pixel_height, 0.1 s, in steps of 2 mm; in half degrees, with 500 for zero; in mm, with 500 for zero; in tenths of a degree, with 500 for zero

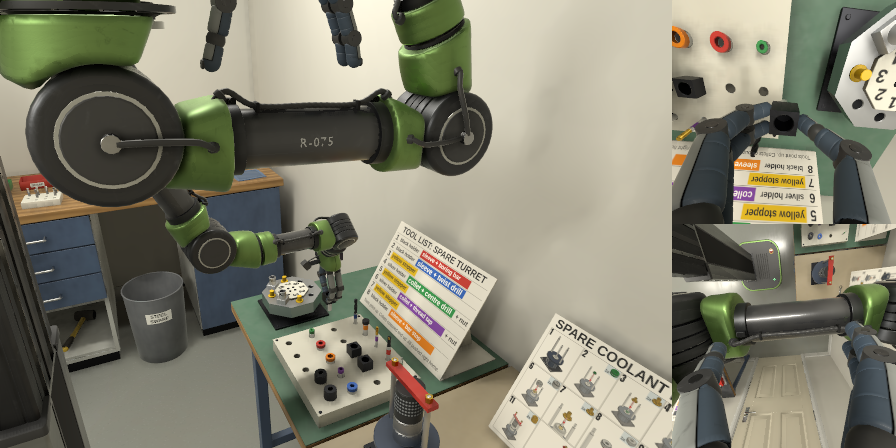R -52 23 495, 0 100 0, 90 0 44, 126, tips 0 -75 146, 12 74 147, -12 74 147. L -20 703 1136, 0 100 -1, -45 1 89, 25, tips 0 21 145, 12 -21 146, -12 -21 147. Base. Camera 1639, 0 39 92, 100 0 0

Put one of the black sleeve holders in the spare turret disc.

R284052808 L320277475500500500485t500490497i500507498m500508498
